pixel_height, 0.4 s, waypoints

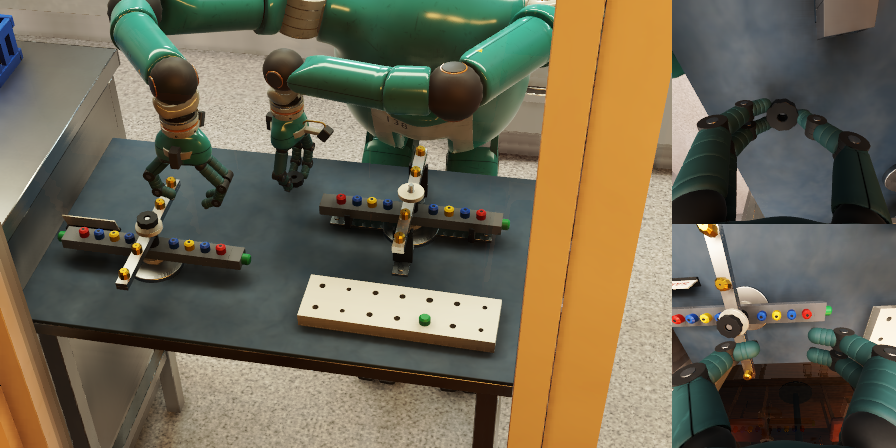R -281 1149 1362, -2 100 0, 98 2 -21, 47, tips 0 -33 130, 12 31 131, -12 31 131. L -125 1262 1555, 0 100 0, -42 0 -91, 25, tips 0 21 145, 12 -22 146, -12 -20 146. Base. Camera 1303, -2 66 75, 100 4 0

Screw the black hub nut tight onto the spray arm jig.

R190200154500500500499t500501500i500500500m500500500 L311149117500472500485t500479491i500516494m500516494 B500500500
